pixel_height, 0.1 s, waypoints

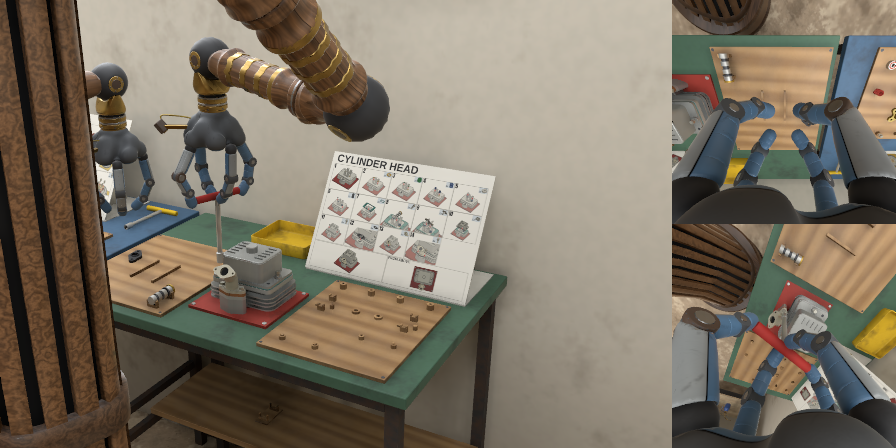R -249 543 1563, -1 100 -1, 74 1 67, 103, tips 0 -61 178, 15 0 178, 0 61 178, -13 0 178. L -494 617 1709, 0 100 0, -96 0 -28, 42, tips 0 31 179, 31 0 179, 0 -30 179, -31 0 179. Base. Camera 807, 0 36 93, 100 0 0

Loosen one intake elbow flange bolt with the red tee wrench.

R217200249500553499485t501529492i463500471m501459487r532500475 L121203189500500500499t500500499i500499499 B500500500
